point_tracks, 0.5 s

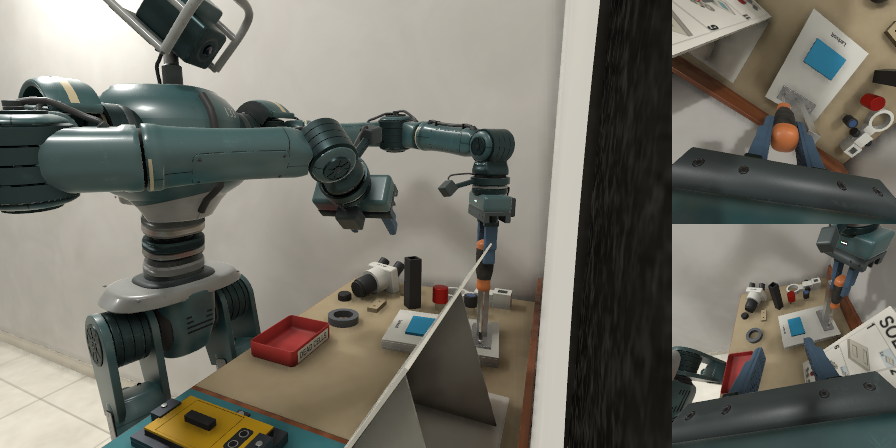R 61 2 661, 34 44 83, 91 5 -40, 54. L 291 60 782, 2 98 19, 7 -19 98, 29. Base. Camera 418, -2 -98 -18
0: (348.8, 187.0, 0.562)
1: (350.8, 223.2, 0.676)
2: (394.0, 225.4, 0.646)
10: (488.2, 192.5, 0.760)
11: (481.1, 250.9, 0.806)
12: (488.6, 257.5, 0.758)
base: (0.000, 0.000, 0.000)

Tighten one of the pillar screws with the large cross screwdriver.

0: (348.5, 186.7, 0.562)
1: (350.6, 223.0, 0.676)
2: (393.7, 225.1, 0.646)
10: (487.3, 191.2, 0.759)
11: (478.5, 252.1, 0.788)
12: (489.6, 253.7, 0.774)
